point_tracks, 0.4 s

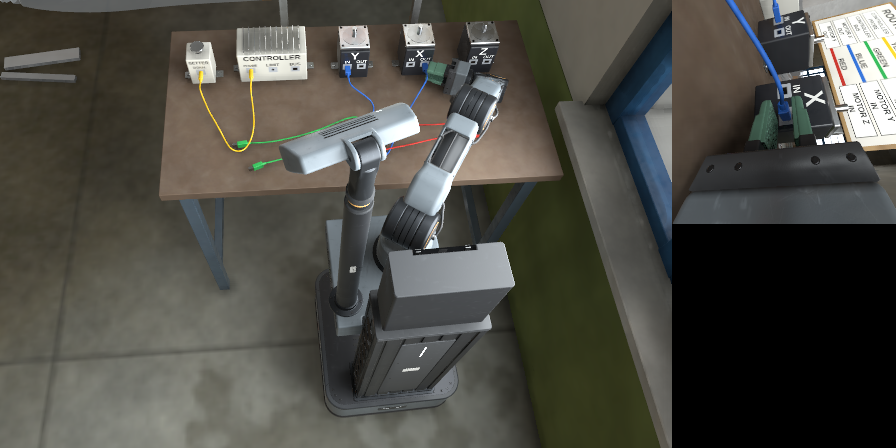R 282 -452 1652, -94 -30 13, 2 -46 -89, 21. Base. Camera 2163, 3 -45 -89
0: (469.8, 81.3, 1.636)
1: (429.1, 75.3, 1.670)
2: (431.5, 65.6, 1.634)
base: (0.000, 0.000, 0.000)

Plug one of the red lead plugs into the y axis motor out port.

0: (484.4, 80.2, 1.562)
1: (443.7, 73.8, 1.617)
2: (444.4, 63.6, 1.581)
